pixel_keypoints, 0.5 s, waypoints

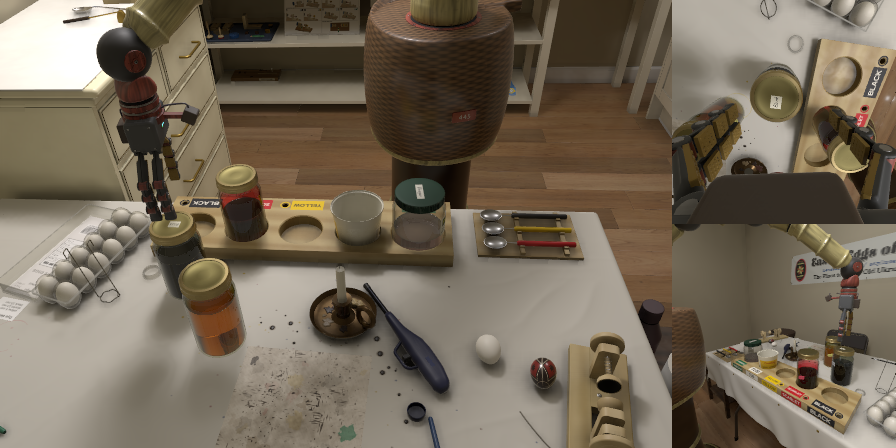R -316 -54 1061, 7 77 64, -6 -63 77, 116. Camera 837, -6 -78 -63

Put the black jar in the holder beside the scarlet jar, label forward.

R323444548333551546346485542
